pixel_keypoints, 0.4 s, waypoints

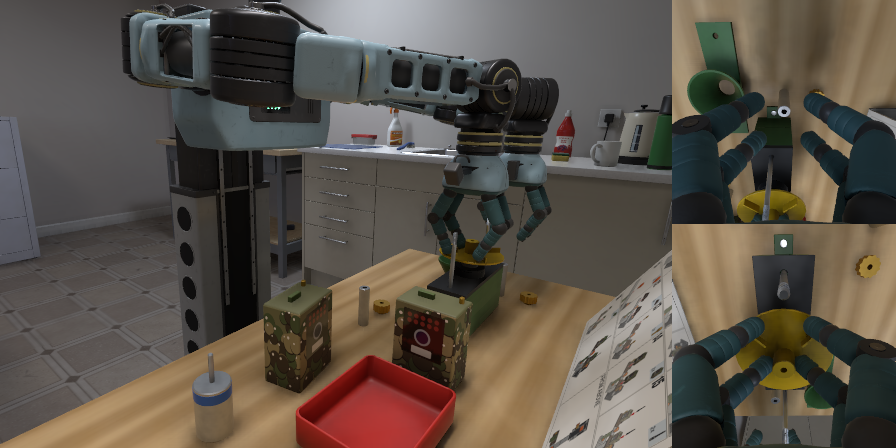R 194 31 584, -2 97 25, -78 -17 60, 29, tips 19 -23 131, 19 23 131, -19 16 130, -19 -16 130. L 311 9 704, -2 97 25, 78 17 -60, 30, tips 18 23 131, 19 -23 131, -19 -23 131, -19 23 131. Base. Camera 298, 2 -97 -25

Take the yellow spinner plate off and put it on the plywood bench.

R640339478650471477613464482t500499500i500501500m500493497r500507498 L682404500690510498657502502t500501500i500500500m500500500r500501500 B500500500
